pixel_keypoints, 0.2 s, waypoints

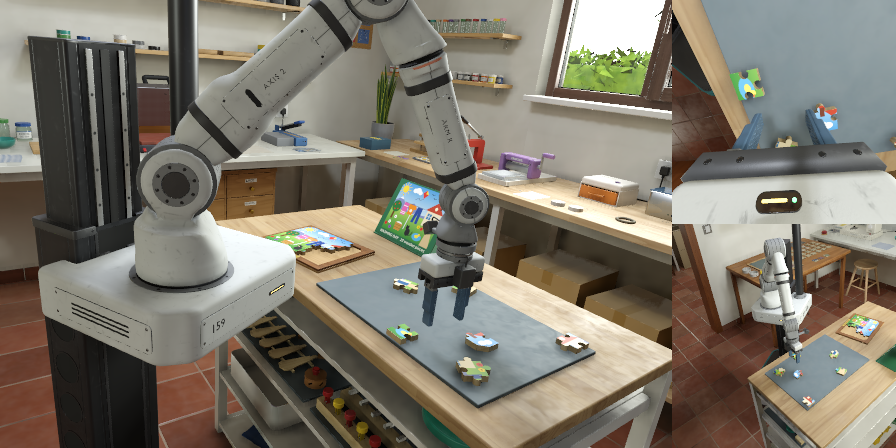R 201 171 938, -8 94 33, 90 -7 44, 61. Base. Camera 507, 8 -95 -31

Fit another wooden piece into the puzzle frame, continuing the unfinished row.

R640568441607663451649660434 B500500500
